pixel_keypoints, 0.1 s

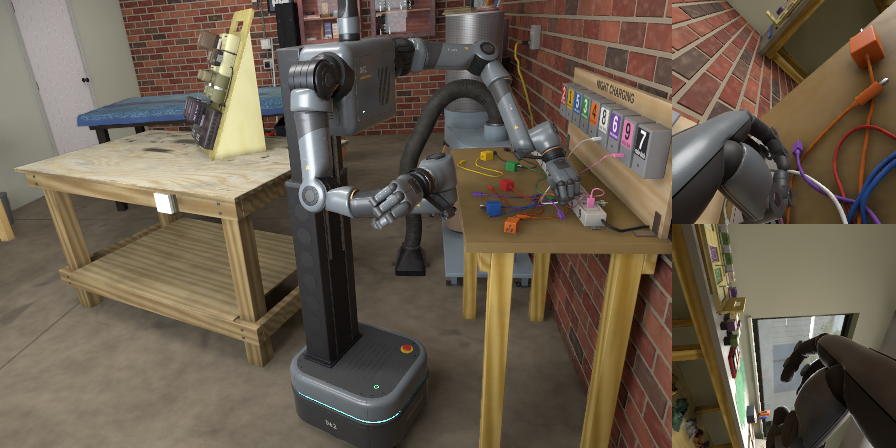R 71 3 959, -81 59 2, -9 -8 -99, 16, tips 17 24 107, 26 69 109, 6 44 75, -13 40 67. L 664 -55 1406, 24 93 28, -4 -28 96, 0, tips 17 -39 106, 24 -48 108, 6 -45 64, -14 -43 56. Base. Camera 1438, -8 -92 -39

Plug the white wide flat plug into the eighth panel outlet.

R583448500534502497534500503t500500500i500500500m500500500r500500500 L720408498t502493496i499507495m500500500r500499500 B500500500
